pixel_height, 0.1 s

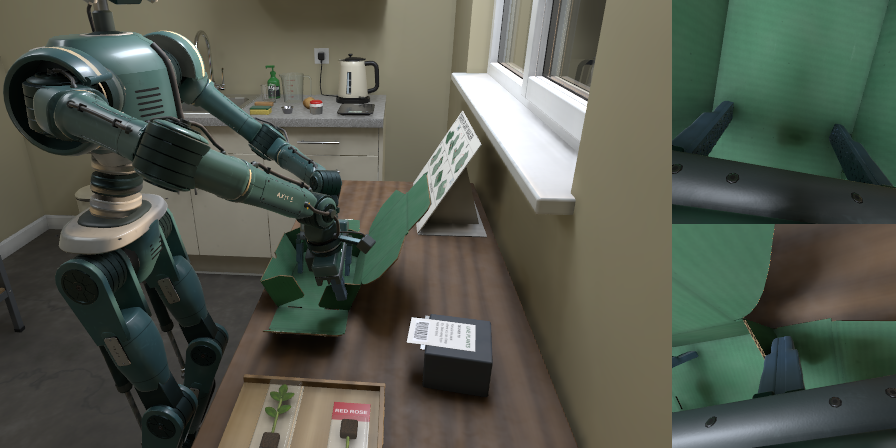R 1 553 879, 21 96 17, -12 19 -97, 0. L -40 601 1065, -4 95 -31, -99 0 13, 104. Base. Camera 618, -1 41 91, 100 2 0

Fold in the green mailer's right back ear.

R333287056514500500501 L322272007501500501501 B500500500
